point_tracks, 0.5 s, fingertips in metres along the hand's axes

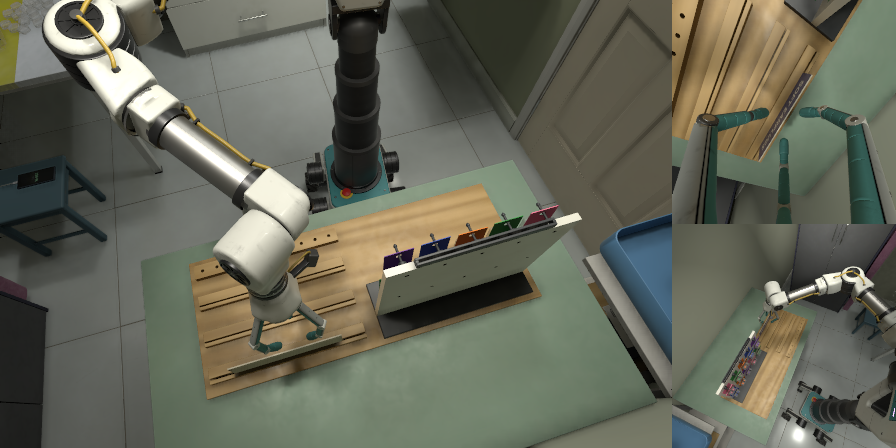R -82 200 743, 8 57 82, 26 78 -57, 54, tips 0 -33 199, 29 17 199, -29 17 199. Base. Camera 889, -4 -44 -90
0: (278.4, 304.6, 0.645)
1: (287.2, 312.3, 0.764)
2: (295.3, 349.5, 0.722)
3 thumb: (0.000, -0.033, 0.199)
4 index: (0.029, 0.017, 0.199)
5 middle: (-0.029, 0.017, 0.199)
base: (0.000, 0.000, 0.000)

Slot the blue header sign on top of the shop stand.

0: (270.0, 337.2, 0.649)
1: (277.6, 330.4, 0.772)
2: (286.2, 369.0, 0.740)
